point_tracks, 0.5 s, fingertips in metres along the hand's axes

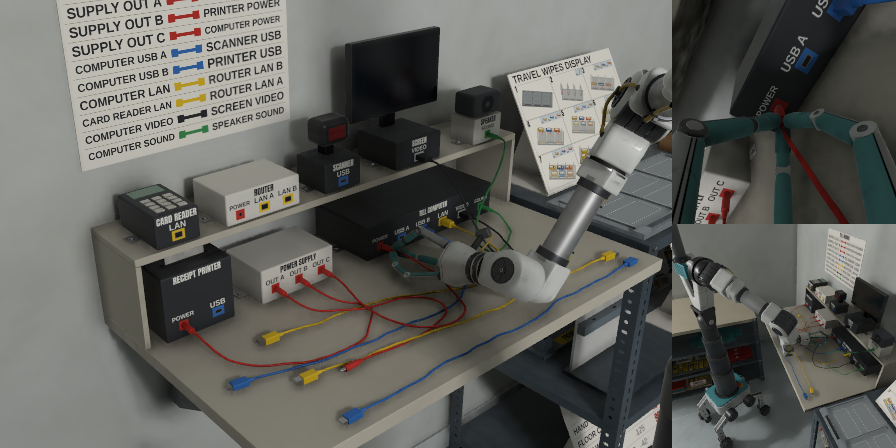R 124 58 1625, -64 -11 76, 15 95 26, 3, tips 0 -10 200, 6 2 200, -6 2 200. Base. Camera 1621, -1 -91 -42
0: (440.8, 260.2, 1.533)
1: (396.0, 246.4, 1.622)
2: (397.5, 257.0, 1.627)
3 thumb: (0.000, -0.010, 0.200)
4 index: (0.006, 0.002, 0.200)
5 middle: (-0.006, 0.002, 0.200)
base: (0.000, 0.000, 0.000)

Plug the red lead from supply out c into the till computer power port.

0: (439.3, 261.8, 1.537)
1: (394.7, 248.5, 1.626)
2: (396.1, 258.1, 1.632)
3 thumb: (0.000, -0.003, 0.197)
4 index: (0.002, -0.004, 0.197)
5 middle: (-0.001, -0.002, 0.198)
